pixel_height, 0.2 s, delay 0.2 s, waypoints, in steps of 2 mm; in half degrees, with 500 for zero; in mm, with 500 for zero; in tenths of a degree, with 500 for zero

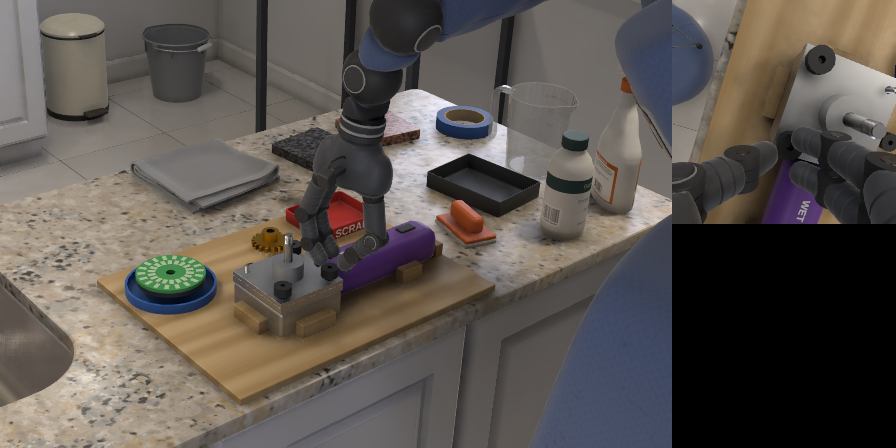R 33 758 1337, -13 99 1, -82 -11 56, 10, tips 0 -17 176, 15 15 178, -15 16 178. Base. Camera 1784, 2 47 88, 100 -4 0

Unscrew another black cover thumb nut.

R334261505504465501501t500500500i500500499m500500500 B500500500
